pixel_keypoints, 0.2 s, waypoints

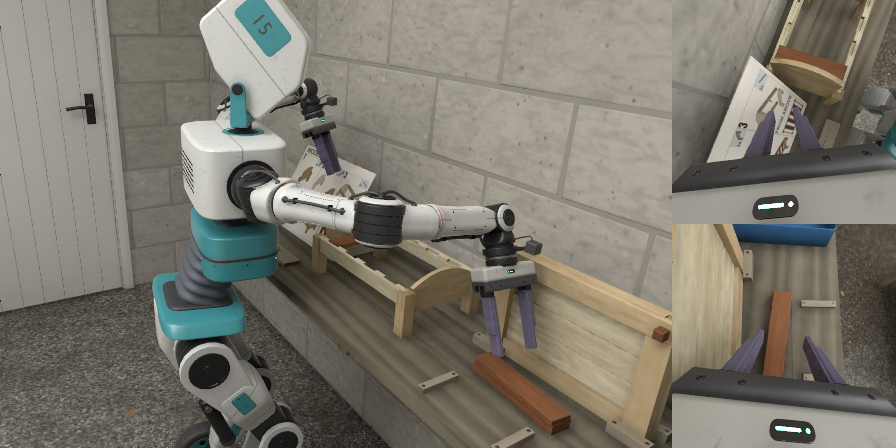R 359 247 1127, 13 99 -5, -91 10 -40, 74. L -8 -169 1736, 33 93 14, -48 30 -82, 34. Base. Camera 731, 4 -93 -36

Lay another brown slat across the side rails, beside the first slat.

R672613507699694507663708507 L483363500
